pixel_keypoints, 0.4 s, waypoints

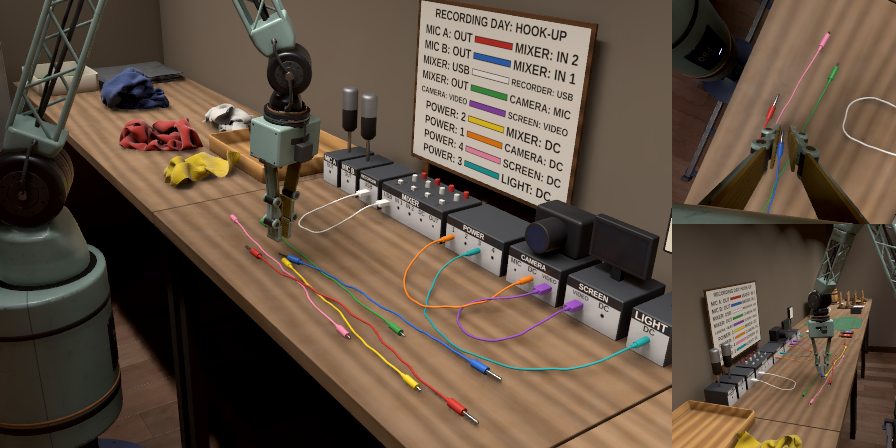R -118 8 1538, -9 88 46, 65 -29 70, 16. Base. Camera 686, 1 -92 -40

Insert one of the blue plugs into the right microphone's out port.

R446445508437526507448518508 B500500500
